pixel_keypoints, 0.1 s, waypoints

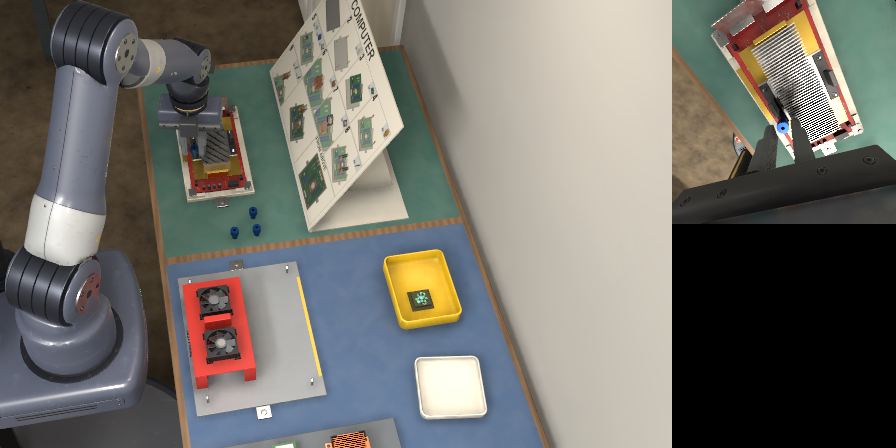R -268 -144 1822, -6 60 80, 100 4 4, 20. Base. Camera 2269, 6 -59 -80

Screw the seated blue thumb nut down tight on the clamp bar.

R356318501352393496368376506 B500500500
